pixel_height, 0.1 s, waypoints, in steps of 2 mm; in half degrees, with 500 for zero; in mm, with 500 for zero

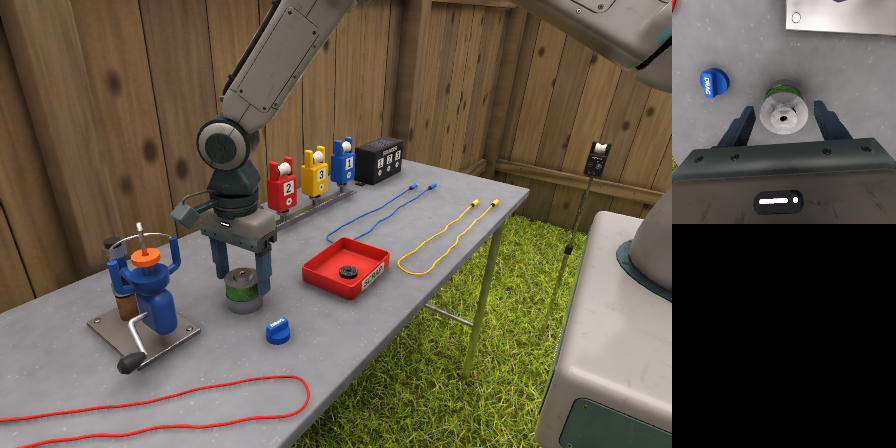R -140 381 558, 1 100 1, -87 0 50, 74. Camera 1181, 1 45 89, 100 -2 0

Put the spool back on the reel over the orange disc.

R242277400500500501452
